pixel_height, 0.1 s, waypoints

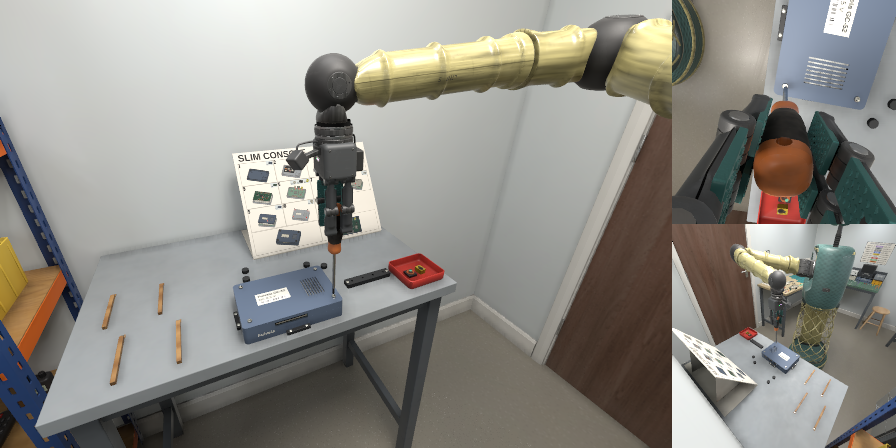R 0 248 521, 2 100 0, -31 1 95, 30. Base. Camera 472, 0 44 90, 100 -1 0

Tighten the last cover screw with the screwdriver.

R334219224500448500492 B500500500
